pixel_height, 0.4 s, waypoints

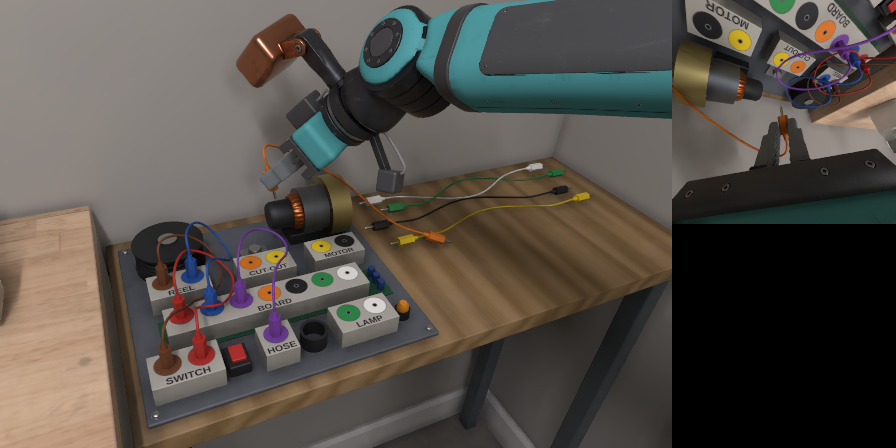R -59 319 560, -63 73 27, -39 0 -92, 13. Camera 461, 3 57 82, 100 -5 0

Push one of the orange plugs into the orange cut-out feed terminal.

R247216080509490524487
